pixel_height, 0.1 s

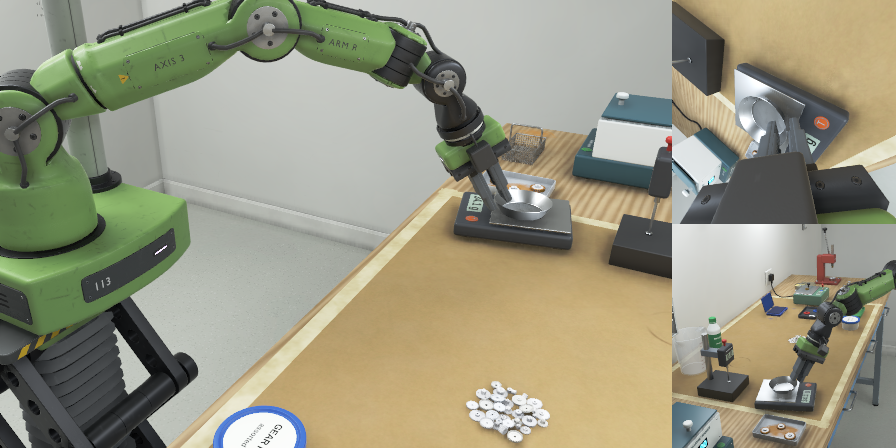R 254 410 928, 49 87 10, -85 50 -17, 16. Camera 475, 0 44 90, 100 0 0

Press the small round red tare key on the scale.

R488187081498496507530
